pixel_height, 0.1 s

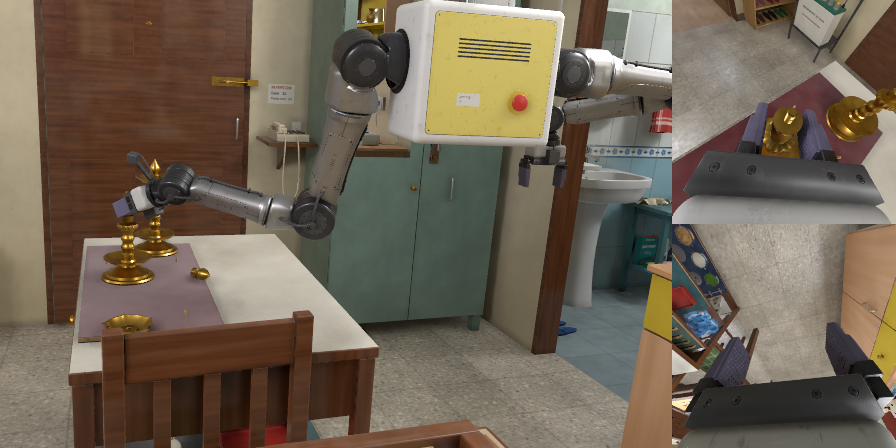R 575 271 1755, 0 100 0, 97 0 25, 94. L -490 368 1568, -80 45 39, 44 0 90, 39. Base. Camera 560, 1 23 97, 100 -6 0

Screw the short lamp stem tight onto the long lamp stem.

R540181288 L126207191485501469500 B500500500
